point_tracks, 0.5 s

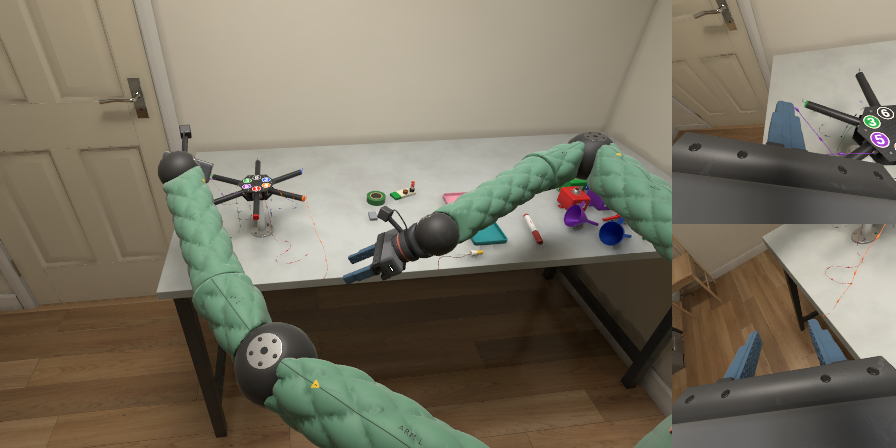R 36 99 969, -81 38 44, 19 -54 82, 60. L -372 -155 1117, -20 -21 96, 93 26 25, 0. Camera 1582, 1 -80 -60
0: (398.0, 248.4, 0.916)
1: (348.2, 278.7, 0.937)
2: (353.9, 256.3, 1.002)
10: (184.8, 167.0, 1.002)
11: (195.2, 164.2, 1.119)
12: (187.3, 162.0, 1.115)

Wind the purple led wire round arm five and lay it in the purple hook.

0: (398.0, 248.3, 0.917)
1: (348.2, 278.7, 0.937)
2: (353.9, 256.3, 1.003)
10: (169.6, 209.2, 1.044)
11: (182.9, 198.0, 1.160)
12: (175.3, 195.9, 1.155)
